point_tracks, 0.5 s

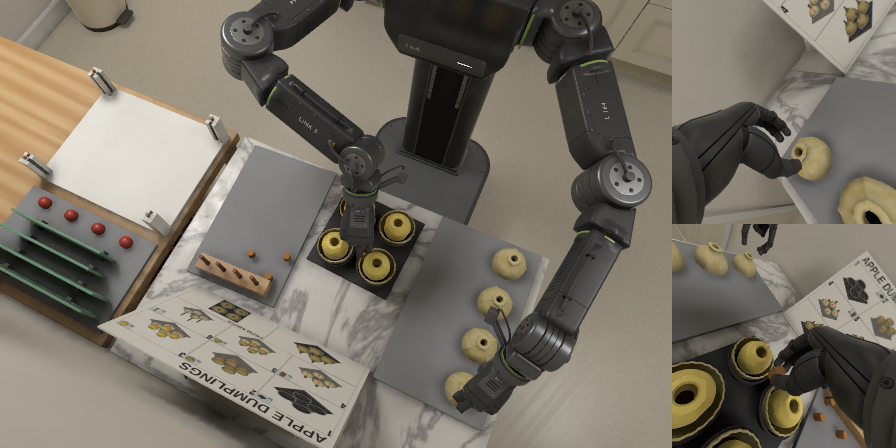R 59 37 970, 5 36 93, -10 93 -35, 9, tips 13 29 104, 19 50 105, 5 51 105, -8 35 47, -18 35 43. L 248 301 872, 5 37 93, 71 -66 22, 33, tips 12 -16 105, 20 -62 105, 5 -62 105, -8 -34 56, -18 -33 51. Base. Camera 1017, -5 -37 -93
0: (364.1, 219.4, 0.859)
1: (364.2, 234.1, 0.976)
2: (363.2, 247.6, 0.965)
3: (0.013, 0.029, 0.104)
4: (0.019, 0.050, 0.105)
5: (0.005, 0.051, 0.105)
6: (-0.008, 0.035, 0.047)
7: (-0.018, 0.035, 0.043)
10: (485.4, 383.1, 0.761)
11: (478.9, 376.1, 0.878)
12: (460.1, 397.6, 0.866)
13: (0.012, -0.016, 0.105)
14: (0.020, -0.062, 0.105)
15: (0.005, -0.062, 0.105)
16: (-0.008, -0.034, 0.056)
17: (-0.018, -0.033, 0.051)
base: (0.000, 0.000, 0.000)

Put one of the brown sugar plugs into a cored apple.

0: (379.2, 236.4, 0.852)
1: (377.4, 251.9, 0.967)
2: (376.8, 261.3, 0.960)
3: (0.013, 0.038, 0.102)
4: (0.019, 0.045, 0.104)
5: (0.005, 0.045, 0.103)
6: (-0.009, 0.036, 0.047)
7: (-0.018, 0.034, 0.044)
10: (485.6, 383.2, 0.761)
11: (479.1, 376.2, 0.878)
12: (460.4, 397.6, 0.866)
13: (0.012, -0.017, 0.104)
15: (0.006, -0.062, 0.105)
16: (-0.008, -0.034, 0.055)
